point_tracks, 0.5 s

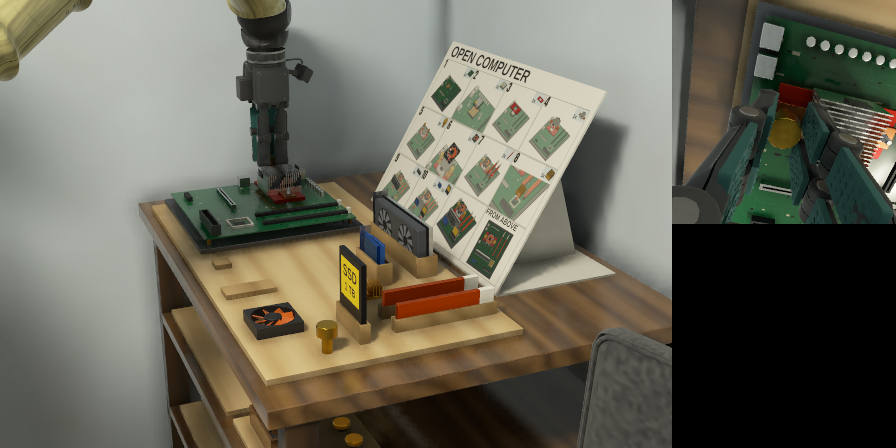R -111 -121 1628, 2 94 34, 32 32 -89, 21. Camera 544, -1 -94 -35
0: (266.0, 80.1, 1.586)
1: (265.8, 147.8, 1.646)
2: (272.0, 154.2, 1.609)

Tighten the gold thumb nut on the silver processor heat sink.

0: (266.0, 80.3, 1.586)
1: (273.5, 149.9, 1.634)
2: (265.1, 152.5, 1.620)
